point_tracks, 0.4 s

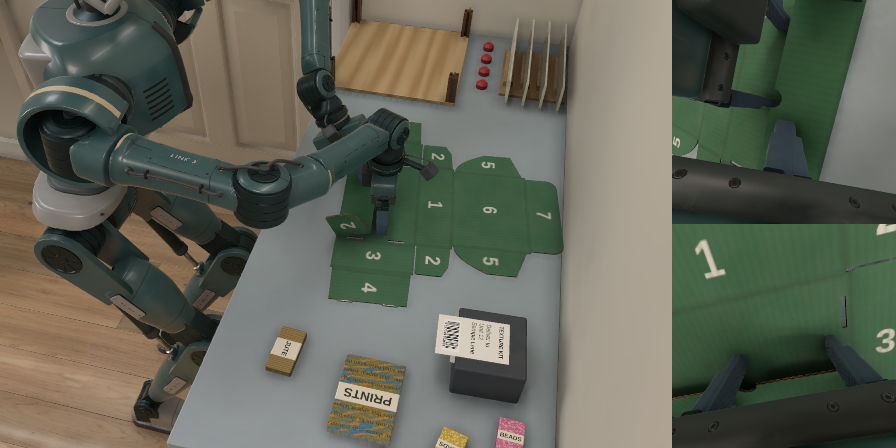R 95 -25 1379, 1 69 72, -12 72 -68, 90. L 60 -97 1424, 47 82 33, -84 30 46, 0. Base. Camera 995, 0 -69 -72
0: (385.1, 165.2, 1.292)
1: (384.5, 191.4, 1.417)
2: (380.6, 230.2, 1.342)
10: (336.4, 125.9, 1.385)
11: (359.7, 177.7, 1.429)
12: (368.0, 174.5, 1.420)
base: (0.000, 0.000, 0.000)

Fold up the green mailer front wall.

0: (384.4, 171.1, 1.302)
1: (382.7, 196.2, 1.426)
2: (378.8, 235.3, 1.352)
10: (333.8, 102.8, 1.365)
11: (356.2, 156.3, 1.412)
12: (364.7, 153.2, 1.402)
base: (0.000, 0.000, -0.001)
